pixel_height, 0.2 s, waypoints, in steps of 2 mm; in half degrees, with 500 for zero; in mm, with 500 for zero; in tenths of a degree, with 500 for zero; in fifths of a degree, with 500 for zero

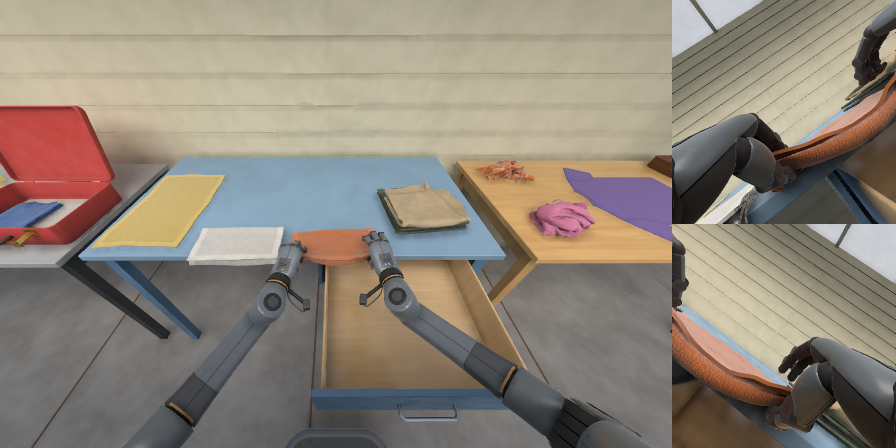R 108 566 484, -14 64 75, -11 -76 64, 50, tips 17 14 123, 27 81 125, 6 79 125, -15 79 121. L -112 574 474, 15 65 75, -11 76 -64, 6, tips 16 -33 125, 24 -55 126, 6 -56 127, -13 -49 122. Base. Head 0 43. Camera 1418, 0 68 73, 100 0 0

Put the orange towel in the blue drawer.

R368250425498500499482t500507500i498488500m500488500r501489500 L301253421500500500495t504466486i498519491m500514493r500501499 B501500500
